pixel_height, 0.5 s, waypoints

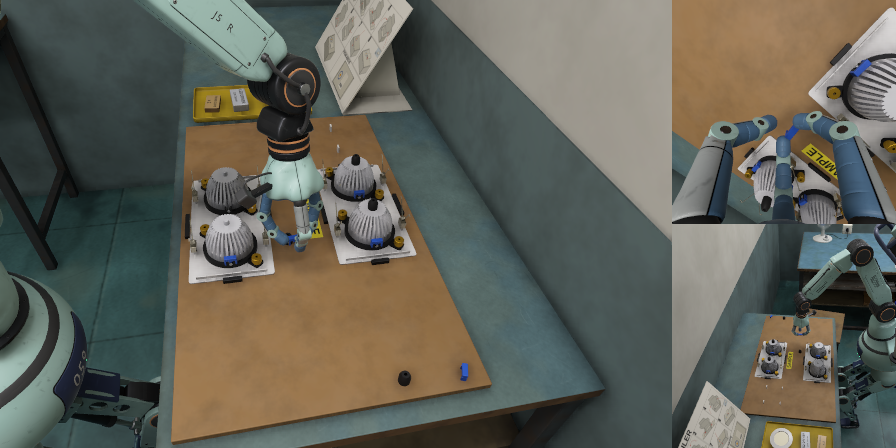R -41 538 533, 6 98 -17, -34 18 92, 22, tips 0 -18 146, 18 10 146, -17 9 146. Base. Camera 637, 3 69 73, 100 -4 0

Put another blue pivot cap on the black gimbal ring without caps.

R231188102501517500498t500500500i499500500m502500499
